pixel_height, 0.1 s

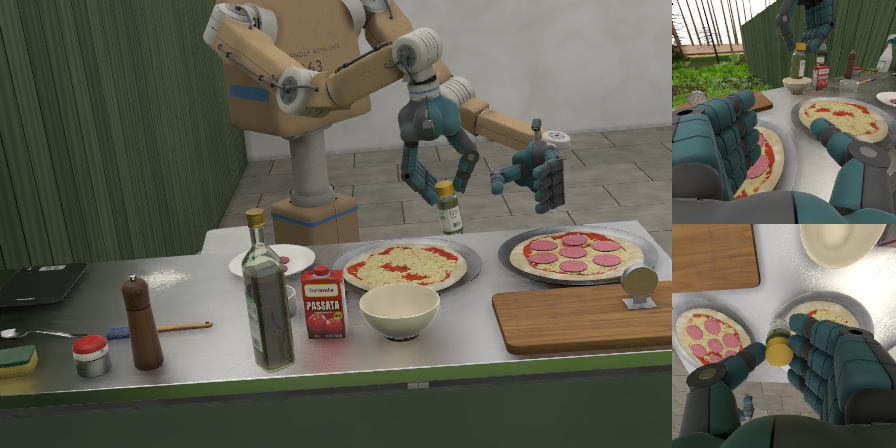R 156 508 1586, 11 99 4, -99 10 12, 28, tips 0 -37 180, 43 17 183, 14 17 183, -14 17 183, -43 17 183. L 359 612 1821, -49 6 -87, -87 2 50, 72, tips 0 50 180, 43 -47 184, 14 -47 184, -14 -47 184, -43 -47 184. Camera 741, -3 34 94, 100 10 0

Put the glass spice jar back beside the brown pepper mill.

R440182233499500500485t500528491i500489496m500487495r500488496l500489496 L519187129500500500501t500501500i500500500m500499500l500500500
